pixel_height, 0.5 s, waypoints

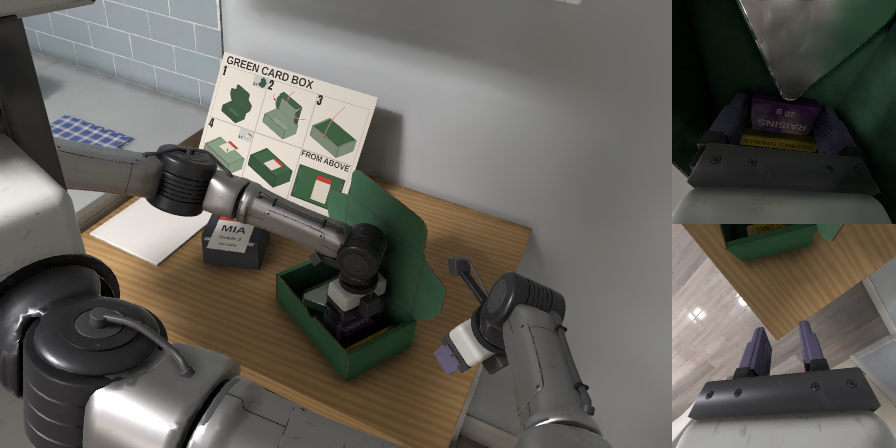R 223 666 559, -24 91 33, 82 0 58, 36. L 86 817 753, -1 100 0, 81 0 58, 82. Base. Camera 838, 4 62 79, 100 -7 0

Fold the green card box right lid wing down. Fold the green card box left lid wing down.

R455288217509500506500 L352286103502520496460 B500500500
